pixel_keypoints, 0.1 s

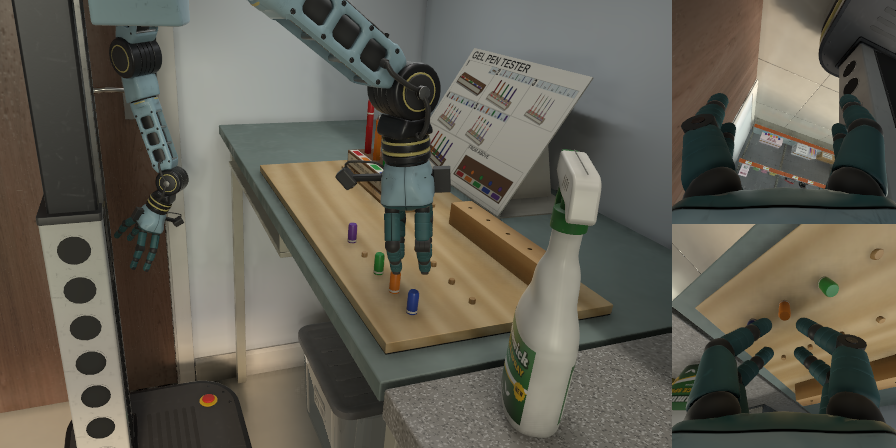R 100 44 764, 9 92 37, 19 -38 90, 24, tips 18 -20 131, 19 20 131, -19 20 131, -19 -20 131. L -530 68 1493, -54 80 26, 54 57 -62, 112, tips 19 66 131, 19 -66 131, -19 -66 131, -19 66 131. Base. Camera 1323, 5 -92 -40

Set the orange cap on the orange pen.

R569423503572563500575540505t500500500i500500500m500500500r500500500 L318482500r500500500 B500500500
